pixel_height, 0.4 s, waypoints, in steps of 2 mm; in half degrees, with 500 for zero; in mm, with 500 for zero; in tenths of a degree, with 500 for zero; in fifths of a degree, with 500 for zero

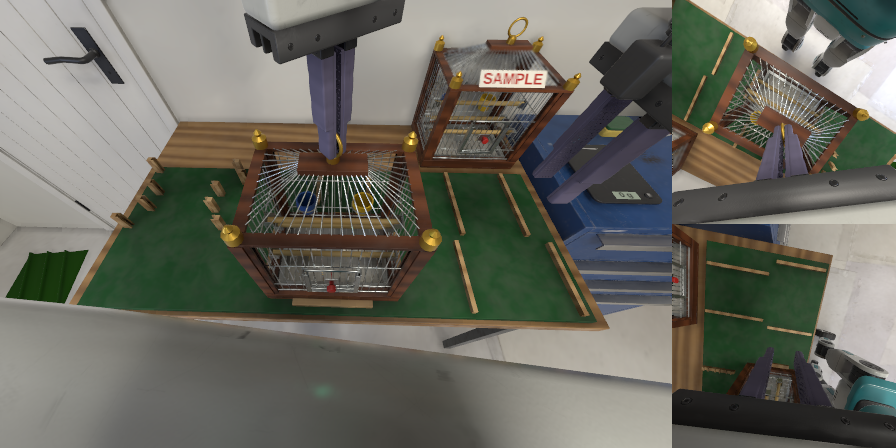R 296 246 226, 0 100 0, 0 0 -100, 34. L -4 206 254, 0 100 0, -79 0 -61, 5. Base. Head 7 57. Camera 1348, 0 84 54, 100 0 0

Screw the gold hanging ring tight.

R554181551 L331144571501596500496 B500500500 E500500
